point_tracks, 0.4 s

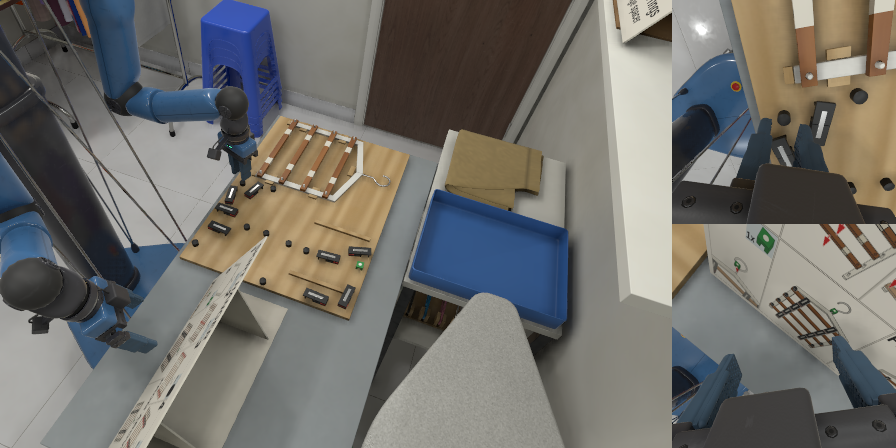R -368 186 814, 33 45 83, 49 67 -55, 94. L -258 -142 1177, -8 61 79, 77 54 -34, 26. Base. Camera 920, 8 -62 -78
0: (87.9, 303.3, 0.714)
1: (132.1, 298.6, 0.846)
2: (146.7, 347.2, 0.783)
10: (235.7, 136.7, 1.083)
11: (246.2, 174.8, 1.170)
12: (234.4, 166.5, 1.185)
base: (0.000, 0.000, 0.000)

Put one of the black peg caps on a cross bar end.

0: (88.0, 303.3, 0.714)
1: (132.1, 298.6, 0.846)
2: (146.7, 347.2, 0.783)
10: (236.1, 138.3, 1.087)
11: (246.1, 176.3, 1.173)
12: (234.3, 167.9, 1.189)
